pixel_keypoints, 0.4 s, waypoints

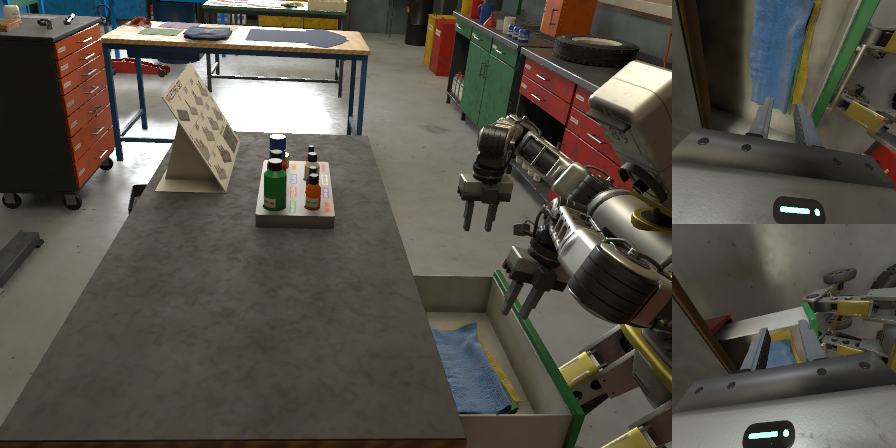R 333 3 1322, -6 88 46, 100 3 7, 40. L 346 166 1088, -30 86 42, 95 24 18, 30. Base. Camera 1474, 6 -89 -46

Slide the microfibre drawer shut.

R649430500 L705550500 B481500500
